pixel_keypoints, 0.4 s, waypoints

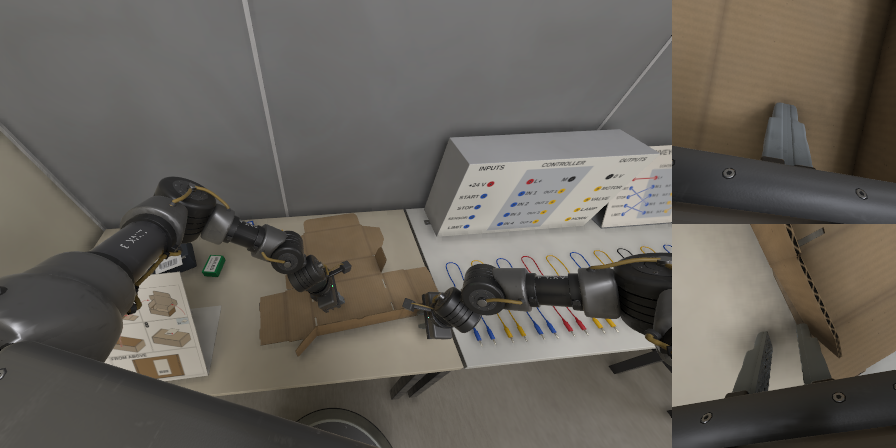R 251 278 750, -7 44 90, 2 -90 44, 25. L 13 234 793, 42 54 73, 20 73 -65, 0. Base. Camera 1544, 0 -67 -74

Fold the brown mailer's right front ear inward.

R596609533580651495574609530 L486593509504618507503609507 B500500500
